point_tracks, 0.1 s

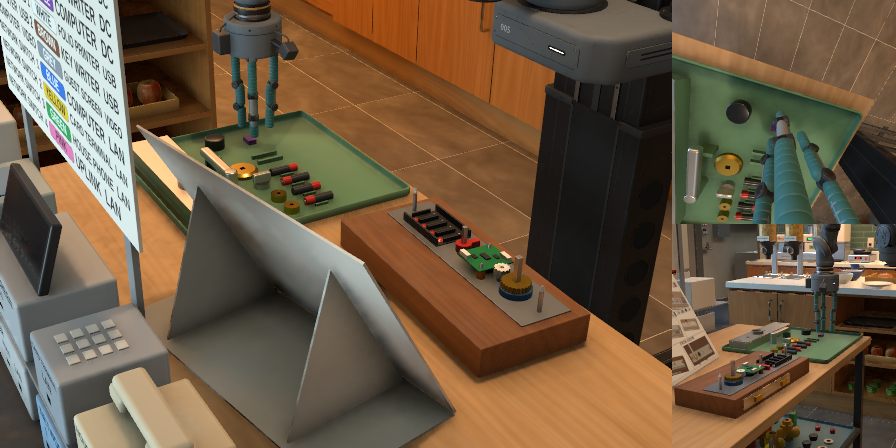R -146 -184 1776, -2 87 49, 0 -49 87, 42. Camera 1567, 1 -87 -49
0: (252.6, 58.9, 1.717)
1: (253.1, 128.8, 1.749)
2: (255.5, 115.1, 1.803)

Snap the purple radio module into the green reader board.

0: (252.5, 63.5, 1.719)
1: (253.0, 133.2, 1.751)
2: (255.4, 119.3, 1.805)
